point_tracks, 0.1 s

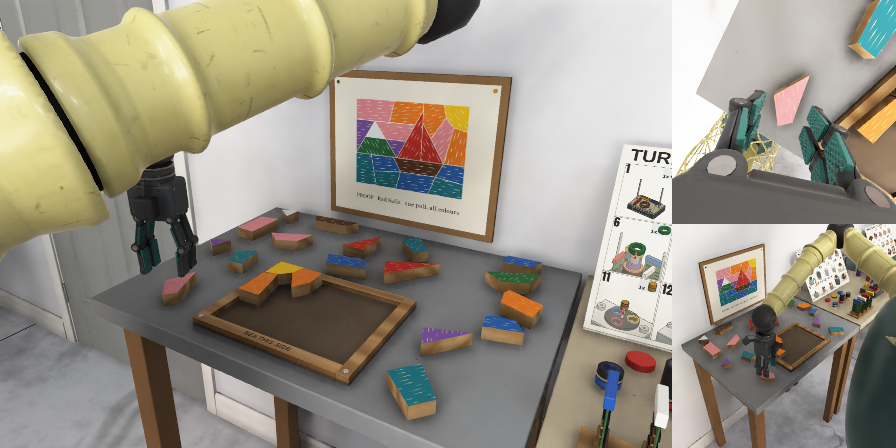R -291 65 870, 1 93 37, 98 6 -17, 56. Base. Camera 455, -1 -93 -38
0: (157.4, 194.7, 0.825)
1: (147.0, 258.8, 0.876)
2: (187.7, 261.9, 0.863)
base: (0.000, 0.000, 0.000)

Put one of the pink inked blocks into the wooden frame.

0: (158.2, 197.6, 0.827)
1: (147.6, 261.4, 0.878)
2: (188.2, 264.6, 0.865)
